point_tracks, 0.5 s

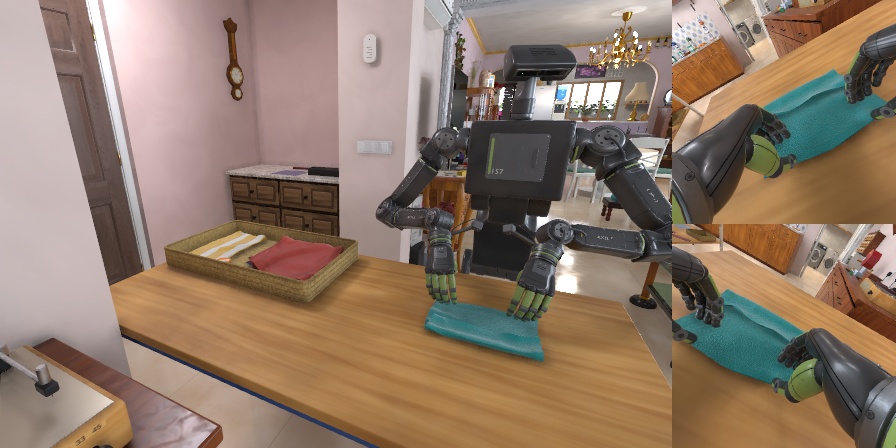R 314 196 897, 20 98 9, -40 17 -90, 25, tips 15 27 124, 21 67 125, 4 67 125, -12 68 121, -28 70 109. L 446 214 833, -27 91 32, 49 -15 86, 26, tips 15 -26 124, 21 -67 125, 4 -67 125, -12 -68 122, -28 -69 109. Base. Camera 1295, -1 -95 -31
0: (443.8, 252.4, 0.886)
1: (451.9, 292.4, 0.918)
2: (450.5, 298.5, 0.877)
3: (0.015, 0.027, 0.124)
4: (0.021, 0.067, 0.125)
5: (0.004, 0.067, 0.125)
6: (-0.012, 0.068, 0.121)
7: (-0.028, 0.070, 0.109)
10: (534.4, 266.7, 0.795)
11: (512.8, 304.8, 0.853)
12: (512.1, 311.6, 0.814)
13: (0.015, -0.026, 0.124)
14: (0.021, -0.067, 0.125)
15: (0.004, -0.067, 0.125)
16: (-0.012, -0.068, 0.122)
17: (-0.028, -0.069, 0.109)
base: (0.000, 0.000, 0.000)

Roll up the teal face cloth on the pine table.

0: (443.5, 256.4, 0.888)
1: (451.6, 296.1, 0.919)
2: (450.2, 302.5, 0.878)
10: (533.4, 271.3, 0.799)
11: (511.9, 308.8, 0.857)
12: (511.2, 315.9, 0.818)
13: (0.015, -0.027, 0.125)
16: (-0.013, -0.068, 0.122)
